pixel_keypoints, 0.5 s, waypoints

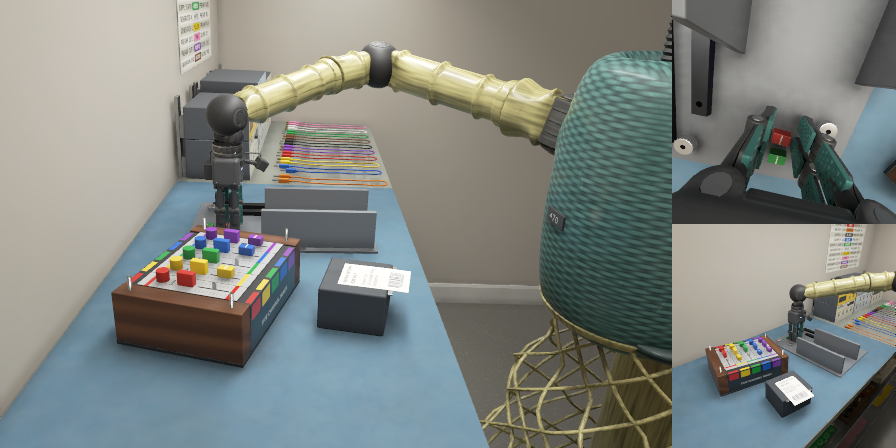R -235 -10 1254, -5 93 38, 1 38 -93, 30. Base. Camera 511, 4 -92 -38

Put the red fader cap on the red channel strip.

R392419502394493491393499513 B500500500
